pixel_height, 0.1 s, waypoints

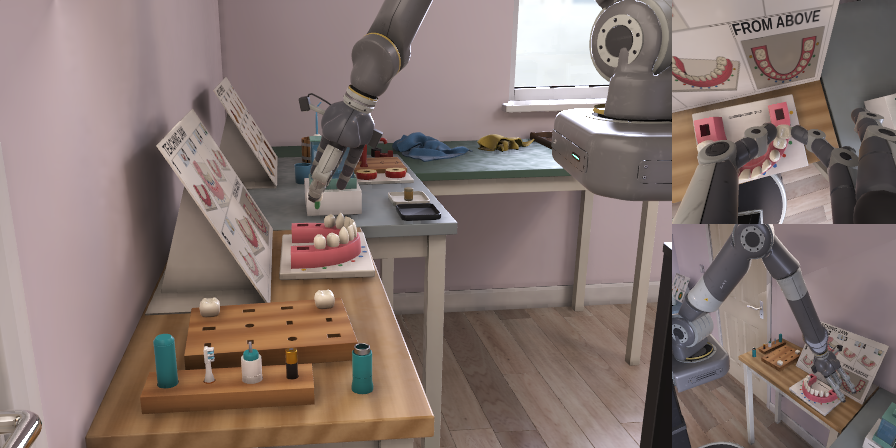R -38 313 1304, -42 90 13, 21 -4 98, 18, tips 0 -22 176, 30 97 176, 0 20 178, -30 95 176. Base. Camera 435, 0 28 96, 100 2 0

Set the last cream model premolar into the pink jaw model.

R319199097500500500485t500506498i500500500m500491497r500500500 B500500500
